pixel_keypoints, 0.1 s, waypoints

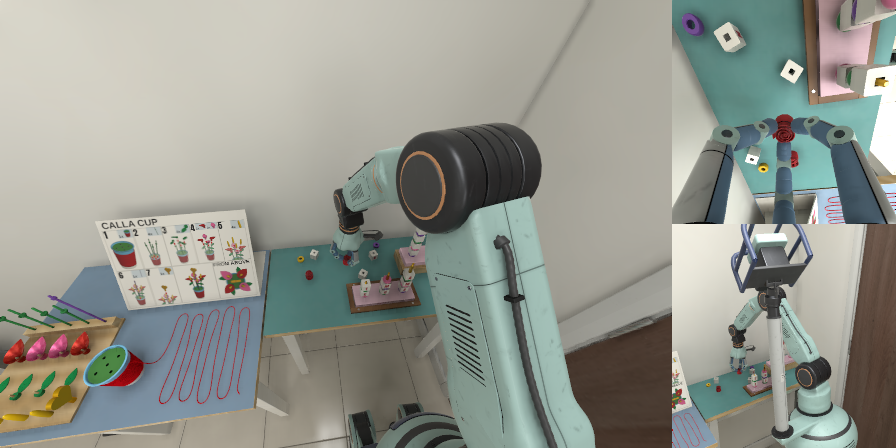R 38 112 754, 0 69 73, -53 62 -58, 20, tips 0 -17 146, 16 9 146, -16 9 146. Base. Camera 1523, 0 -69 -72

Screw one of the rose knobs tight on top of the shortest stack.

R525520399522553407521563414t500504498i494497497m506496497 B500500500
